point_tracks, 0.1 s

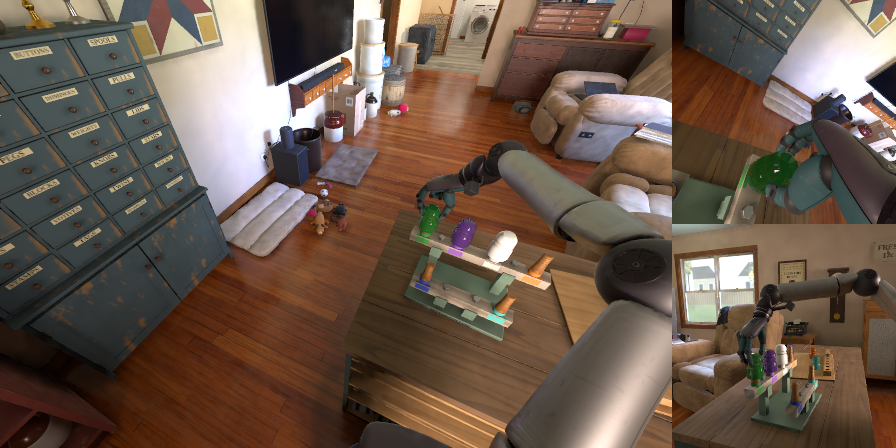R 279 -36 764, 1 73 69, -77 -44 47, 40, tips 16 18 124, 25 73 125, 6 73 125, -9 40 61, -21 40 55. Base. Camera 735, 0 -72 -69
0: (442.4, 175.6, 0.681)
1: (440.9, 215.1, 0.750)
2: (421.5, 206.5, 0.778)
3: (0.016, 0.018, 0.124)
4: (0.025, 0.073, 0.125)
5: (0.006, 0.073, 0.125)
6: (-0.009, 0.040, 0.061)
7: (-0.021, 0.040, 0.055)
base: (0.000, 0.000, 0.000)

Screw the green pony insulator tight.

0: (442.3, 175.2, 0.681)
1: (437.5, 214.6, 0.750)
2: (424.6, 206.4, 0.776)
3: (0.016, 0.040, 0.119)
4: (0.023, 0.062, 0.123)
5: (0.006, 0.063, 0.122)
6: (-0.010, 0.040, 0.058)
7: (-0.021, 0.040, 0.053)
